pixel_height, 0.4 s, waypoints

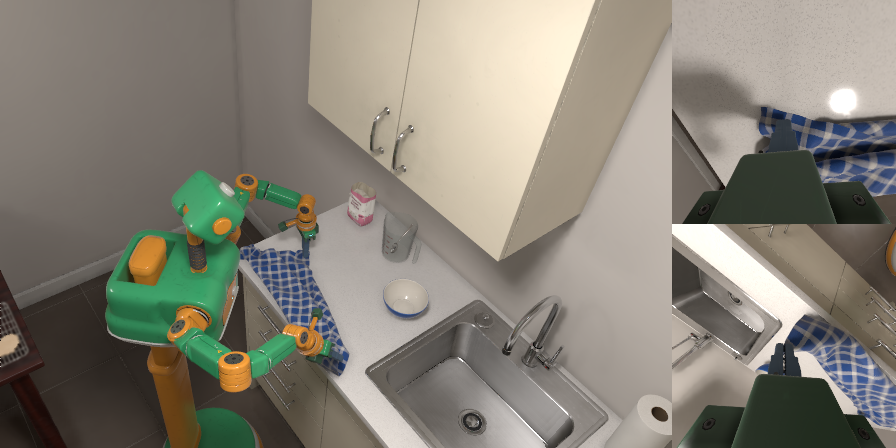R 103 1461 975, 52 81 28, -82 38 43, 1. L -2 1567 1468, 2 100 -1, 41 -2 -91, 0. Camera 1597, 5 69 72, 100 -7 0

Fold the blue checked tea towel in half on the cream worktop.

R337356136500500500499 L305256011500515500500
